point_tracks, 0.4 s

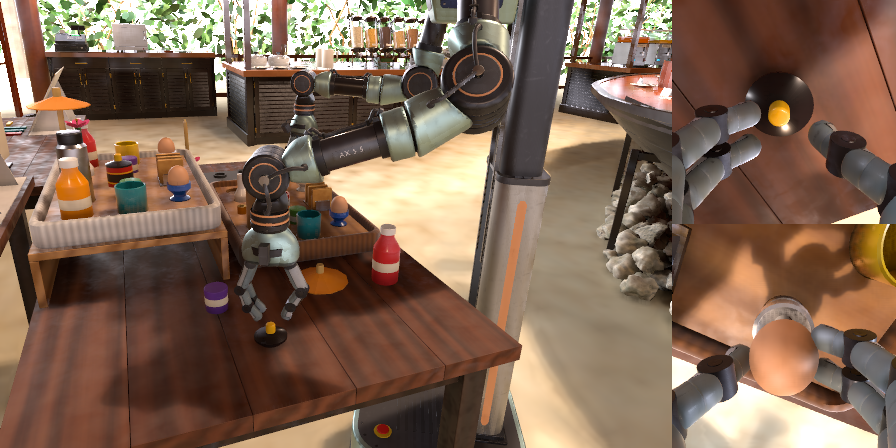R -96 -177 1480, -4 93 37, -78 -26 57, 35, tips 0 -27 146, 12 24 147, -12 25 147. L -105 141 823, -3 93 37, 99 8 -13, 29, tips 0 24 145, 12 -22 146, -12 -22 147. Base. Camera 1259, 3 -93 -37
0: (303.2, 122.6, 1.436)
1: (309.6, 165.0, 1.465)
2: (295.9, 161.5, 1.496)
3: (0.000, -0.027, 0.146)
4: (0.012, 0.024, 0.147)
5: (-0.012, 0.025, 0.147)
10: (269.6, 241.9, 0.778)
11: (285.7, 310.0, 0.820)
12: (256.9, 306.9, 0.826)
13: (0.000, 0.024, 0.145)
14: (0.012, -0.022, 0.146)
15: (-0.012, -0.022, 0.147)
base: (0.000, 0.000, 0.000)

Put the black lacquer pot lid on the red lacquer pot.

0: (303.2, 122.6, 1.436)
1: (307.8, 164.4, 1.469)
2: (297.7, 161.9, 1.492)
3: (0.000, -0.022, 0.145)
4: (0.012, 0.020, 0.146)
5: (-0.012, 0.020, 0.146)
10: (269.5, 243.1, 0.780)
11: (285.6, 310.9, 0.822)
12: (256.7, 307.8, 0.828)
14: (0.012, -0.022, 0.147)
